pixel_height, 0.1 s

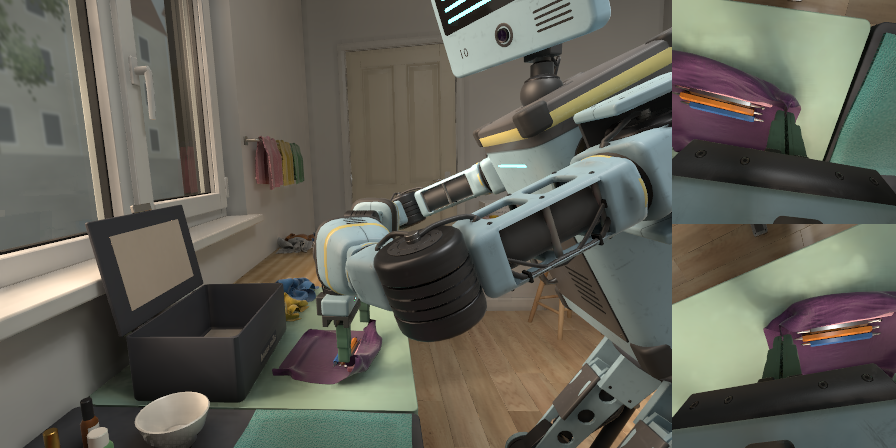R 48 337 881, -1 100 0, -23 0 -97, 1. L -2 340 704, 0 100 0, -24 0 -97, 2. Base. Camera 389, -1 14 99, 100 5 0

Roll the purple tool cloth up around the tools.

R366313058500500500503 L347348058500500500498
